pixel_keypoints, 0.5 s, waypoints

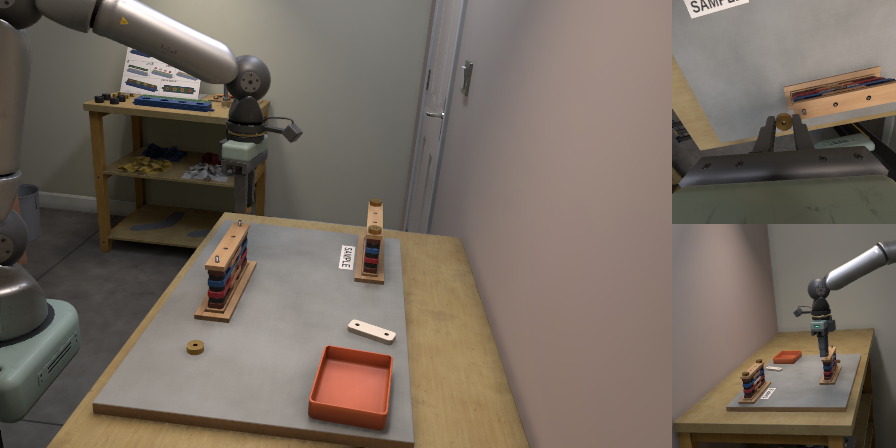R -168 -38 1012, -9 92 37, -20 35 -91, 24. Base. Camera 501, 8 -92 -38

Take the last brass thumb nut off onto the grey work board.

R417419589422501579408507594 B500500500
